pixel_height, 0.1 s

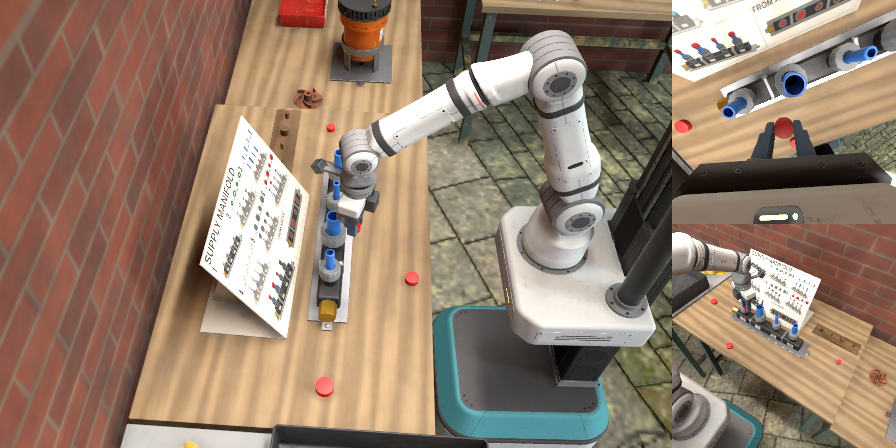R 49 1102 884, 0 100 1, 37 -1 93, 26. Base. Camera 1276, 1 78 63, 100 -1 0

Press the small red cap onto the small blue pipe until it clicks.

R339230194500486501490 B500500500
